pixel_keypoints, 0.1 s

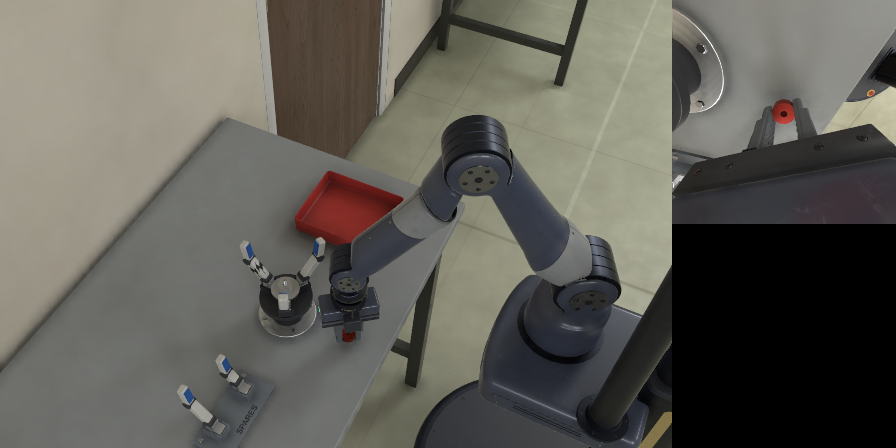R 24 220 1493, 0 64 77, 98 -15 12, 27. Camera 1315, 0 -64 -77

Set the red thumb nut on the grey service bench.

R512616505506667506515664504
